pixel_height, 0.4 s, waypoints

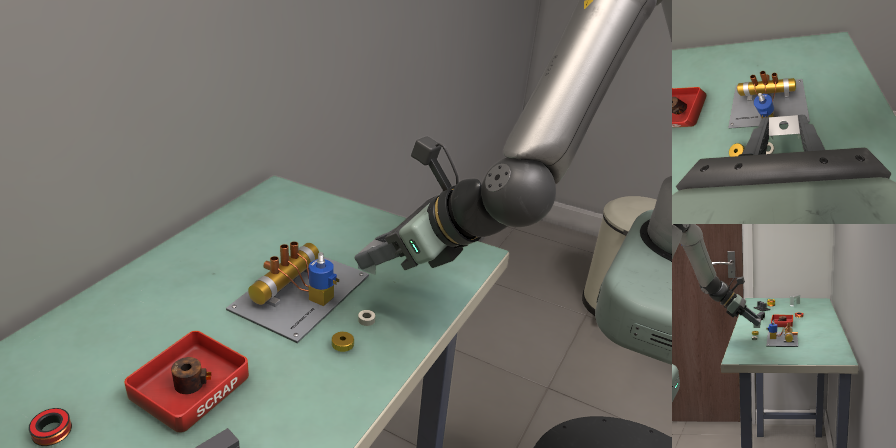R 54 473 712, -65 63 43, 55 0 83, 39. Camera 560, 0 52 86, 100 0 0

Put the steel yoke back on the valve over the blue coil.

R330250089500500500495
